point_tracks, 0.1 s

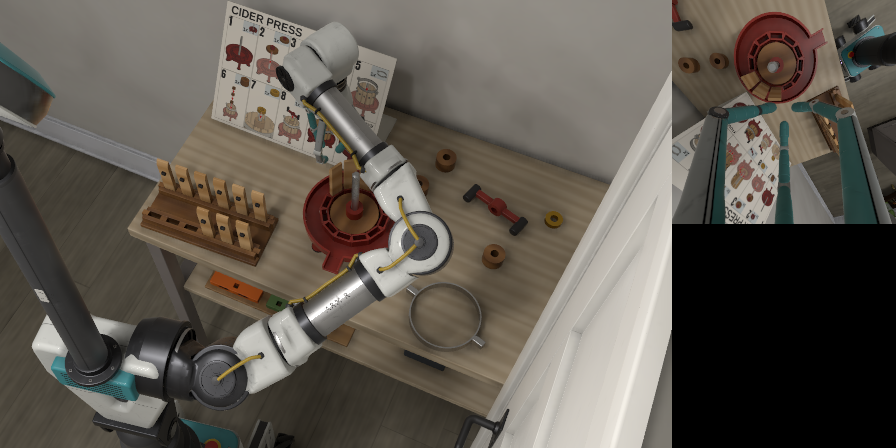R -15 -150 1618, -2 51 86, -99 14 -11, 27, tips 0 -20 199, 17 10 199, -17 10 199. Base. Camera 1595, -1 -50 -87
0: (328.4, 111.8, 1.515)
1: (339.0, 147.5, 1.621)
2: (316.1, 150.4, 1.616)
3: (0.000, -0.020, 0.199)
4: (0.017, 0.010, 0.199)
5: (-0.017, 0.010, 0.199)
base: (0.000, 0.000, 0.000)

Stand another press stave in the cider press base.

0: (299.2, 120.6, 1.518)
1: (311.5, 159.1, 1.620)
2: (288.7, 154.0, 1.625)
5: (-0.017, 0.011, 0.199)
